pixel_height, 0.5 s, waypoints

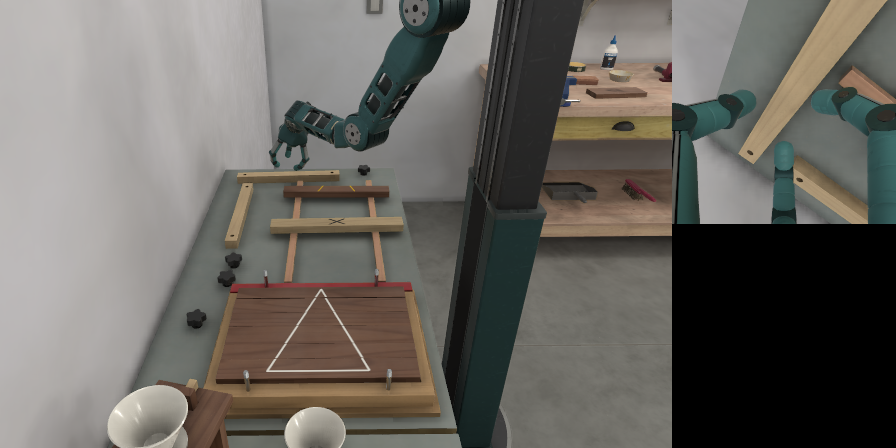R -160 666 1493, -24 93 27, 0 28 -96, 52, tips 0 -35 152, 30 17 153, -30 17 153. Base. Camera 739, 0 52 86, 100 1 0

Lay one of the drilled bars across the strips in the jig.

R288172030482500487501t500500500i500500500m500500500 B500500500
